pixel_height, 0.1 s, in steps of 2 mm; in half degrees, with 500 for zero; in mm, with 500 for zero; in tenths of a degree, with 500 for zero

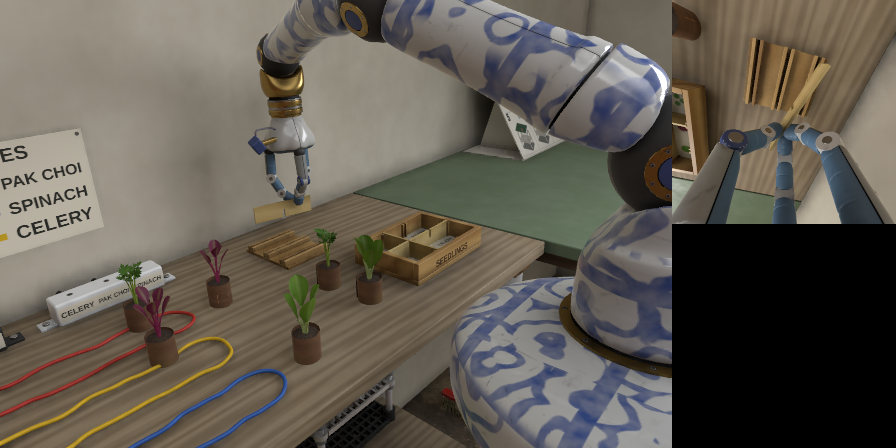R -91 294 884, 3 100 -3, -49 4 87, 0, tips 0 -10 146, 6 4 146, -5 4 146. Base. Camera 1186, -2 37 93, 100 5 0

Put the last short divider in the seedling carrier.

R310193449498518497508t500516490i482488486m519487486 B500500500
